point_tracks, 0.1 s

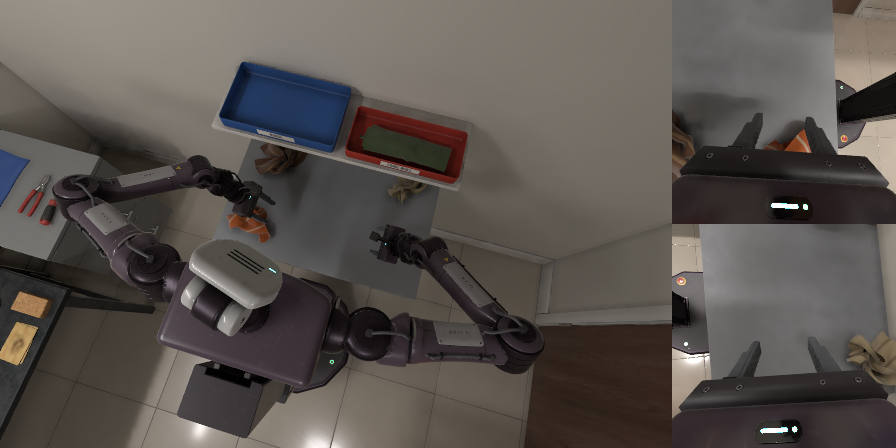R 136 54 1194, -34 -8 94, 27 -96 2, 68. L -232 -41 1228, 54 39 74, -29 92 -27, 60. Base. Camera 2041, 0 -28 -96
0: (394.2, 244.2, 1.082)
1: (372.7, 252.2, 1.193)
2: (379.9, 226.6, 1.195)
10: (240.9, 194.8, 1.139)
11: (262.7, 221.6, 1.217)
12: (270.8, 200.2, 1.239)
base: (0.000, 0.000, 0.000)

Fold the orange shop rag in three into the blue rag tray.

0: (394.2, 244.2, 1.082)
1: (372.7, 252.1, 1.193)
2: (379.9, 226.6, 1.195)
10: (240.6, 194.8, 1.139)
11: (262.9, 220.6, 1.218)
12: (270.3, 201.1, 1.238)
